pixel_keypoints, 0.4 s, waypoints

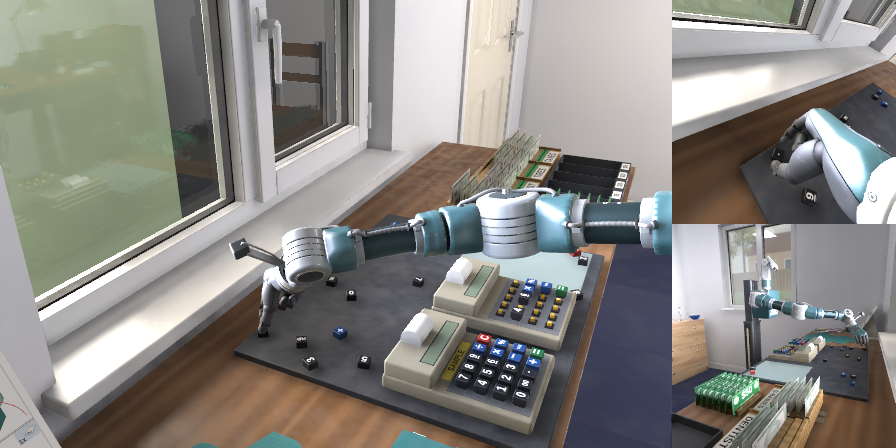R -132 173 1100, -32 88 36, -10 -41 91, 17, tips 15 24 125, 15 69 125, 6 43 74, -10 41 66, -21 39 60. Base. Camera 1413, -1 -91 -42

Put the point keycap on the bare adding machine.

R447569509428662506428642511t500500500i500500500m500500499r500500500l500500500 B500500500
